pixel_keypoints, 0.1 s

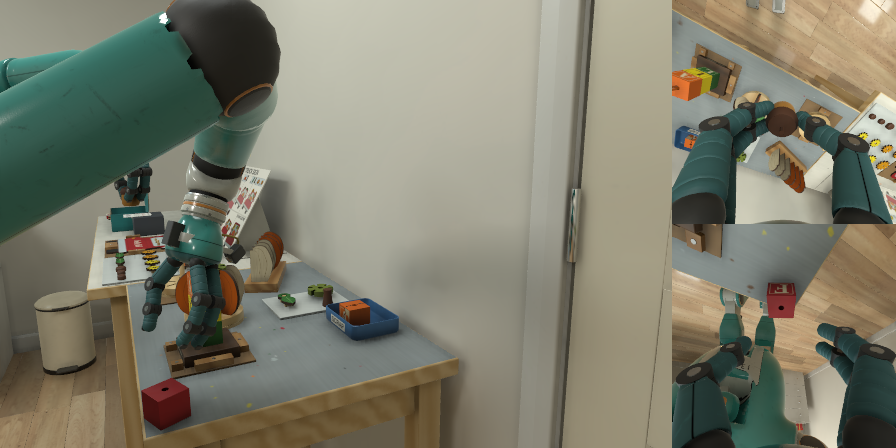R -215 135 620, -23 96 -17, 80 9 -59, 73, tips 0 -45 146, 12 44 146, -12 44 147. L -391 -59 902, 2 98 18, -76 -10 64, 22, tips 0 20 145, 12 -19 146, -12 -20 146. Base. Camera 361, -2 -98 -18

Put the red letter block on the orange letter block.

R364551500318670509358699498t500500500i500500500m500500500 L288356501291452496297453506t500486495i500510497m500514495 B500500500
